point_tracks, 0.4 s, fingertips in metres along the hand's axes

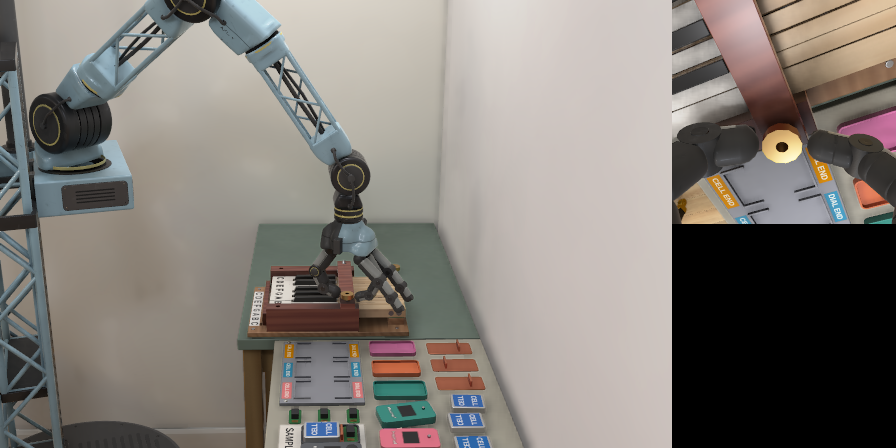R 25 156 1859, 0 95 32, 92 13 -36, 32, tips 0 -29 158, 30 124 157, 0 26 160, -30 124 157. Camera 833, 0 -95 -32
0: (347.3, 243.5, 1.820)
1: (335.4, 294.4, 1.868)
2: (358.3, 298.3, 1.849)
3 thumb: (0.000, -0.029, 0.158)
4 index: (0.030, 0.124, 0.157)
5 middle: (0.000, 0.026, 0.160)
6 ring: (-0.030, 0.124, 0.157)

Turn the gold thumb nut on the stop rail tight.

0: (347.2, 238.5, 1.837)
1: (335.3, 289.2, 1.884)
2: (358.1, 292.7, 1.867)
